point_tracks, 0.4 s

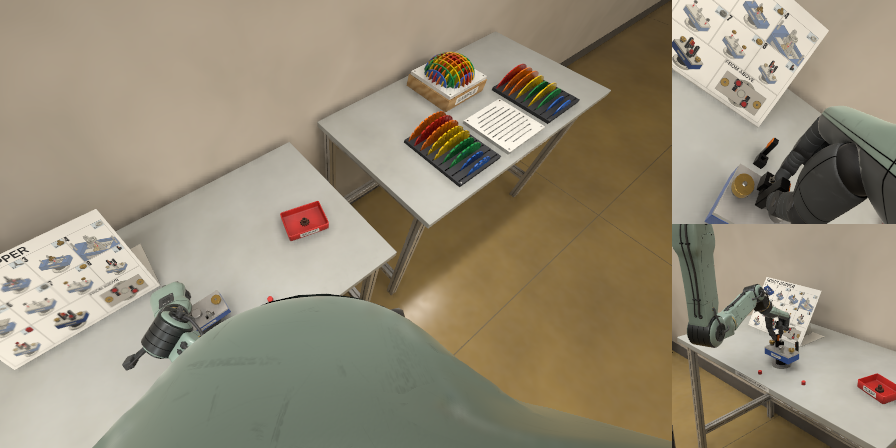R -415 242 856, -4 49 87, -56 -73 39, 4, tips 20 40 149, 22 72 151, 8 54 76, -13 52 68. Base. Camera 988, 0 -53 -85
0: (159.9, 301.2, 0.752)
1: (181.3, 317.2, 0.852)
2: (178.1, 309.8, 0.861)
3: (0.020, 0.040, 0.149)
4: (0.022, 0.072, 0.151)
5: (0.008, 0.054, 0.076)
6: (-0.013, 0.052, 0.068)
base: (0.000, 0.000, 0.000)

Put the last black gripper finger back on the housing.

0: (153.8, 296.0, 0.729)
1: (177.0, 314.0, 0.828)
2: (172.9, 304.5, 0.839)
3: (0.020, 0.036, 0.149)
4: (0.021, 0.075, 0.151)
